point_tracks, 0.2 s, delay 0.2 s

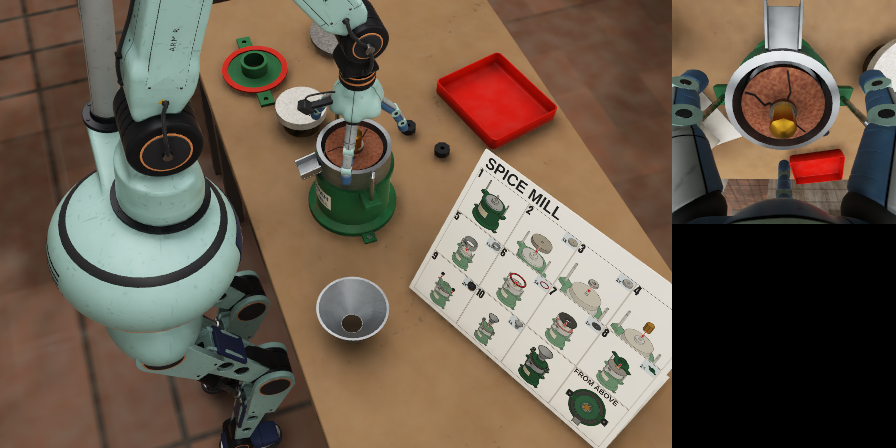R 34 -148 1454, -1 58 81, 18 -80 57, 142, tips 0 -91 141, 79 45 142, -79 46 142. Base. Camera 1275, 0 -58 -82
0: (355.8, 90.8, 1.356)
1: (346.1, 174.3, 1.408)
2: (361.4, 106.1, 1.500)
3: (0.000, -0.091, 0.141)
4: (0.079, 0.045, 0.142)
5: (-0.079, 0.046, 0.142)
base: (0.000, 0.000, 0.000)

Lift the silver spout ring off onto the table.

0: (355.3, 98.0, 1.370)
1: (345.9, 180.5, 1.421)
2: (361.2, 112.4, 1.514)
3: (0.000, -0.091, 0.142)
4: (0.079, 0.046, 0.142)
